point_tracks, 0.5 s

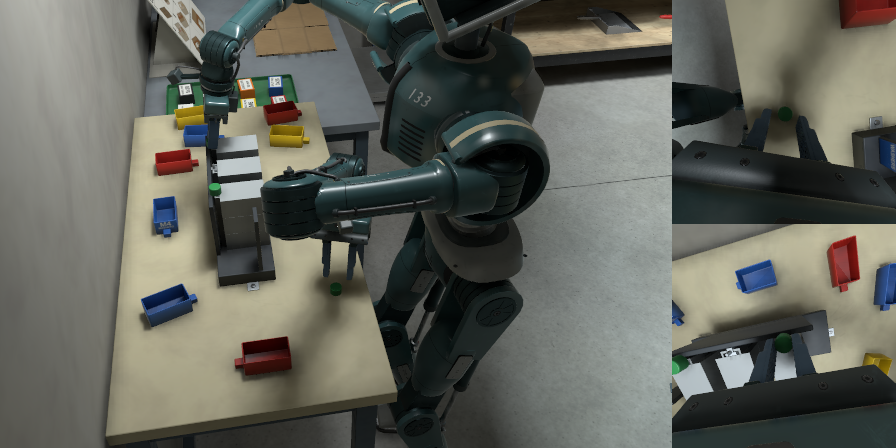R -266 -183 1424, -18 75 63, -18 -66 73, 23. L 5 94 1308, -6 93 37, -98 -12 14, 36. Base. Camera 1875, 0 -74 -67
0: (215.2, 88.6, 1.348)
1: (211.9, 143.5, 1.408)
2: (211.2, 132.3, 1.440)
10: (341.0, 213.9, 1.264)
11: (323.5, 268.6, 1.312)
12: (351.2, 272.2, 1.305)
base: (0.000, 0.000, 0.000)

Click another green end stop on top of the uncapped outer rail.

0: (215.1, 88.5, 1.347)
1: (211.7, 141.6, 1.412)
2: (211.2, 133.8, 1.434)
10: (339.4, 218.1, 1.269)
11: (322.0, 272.5, 1.318)
12: (349.7, 276.0, 1.310)
